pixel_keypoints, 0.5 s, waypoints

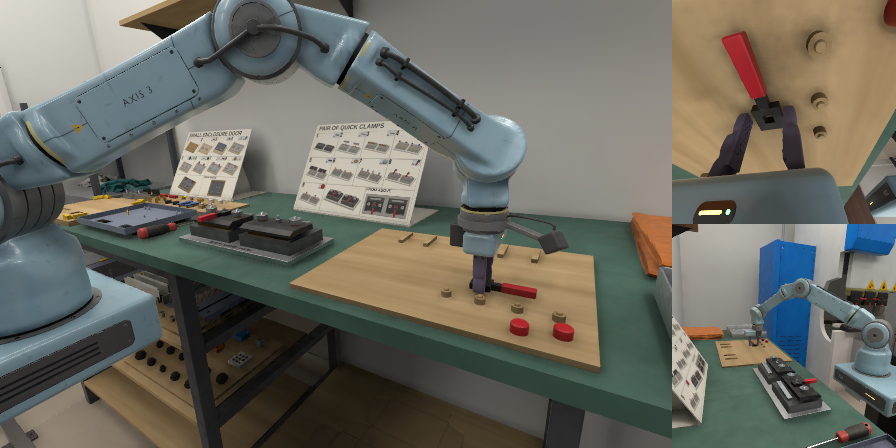R 218 90 530, 6 96 28, -56 27 -78, 37. Base. Camera 267, -6 -96 -28

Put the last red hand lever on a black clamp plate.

R647473502645579491639595513 B500500500
